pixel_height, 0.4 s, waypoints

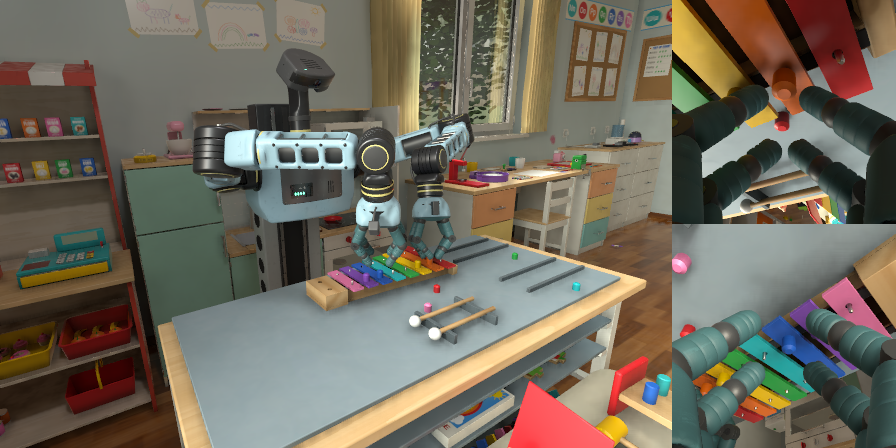R 79 265 693, 5 97 25, -98 0 19, 25, tips 18 -21 131, 19 20 131, -19 20 131, -19 -20 131. L 216 311 810, 0 97 -26, 100 1 1, 17, tips 18 16 131, 19 -17 131, -19 -9 129, -19 10 129. Base. Camera 390, -1 27 96, 100 4 0

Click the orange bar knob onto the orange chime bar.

R379254125500500500501t500500500i500500500m500500501r500500500 L431250086500500500503t500500500i500499500m500492502r500506502 B500500500
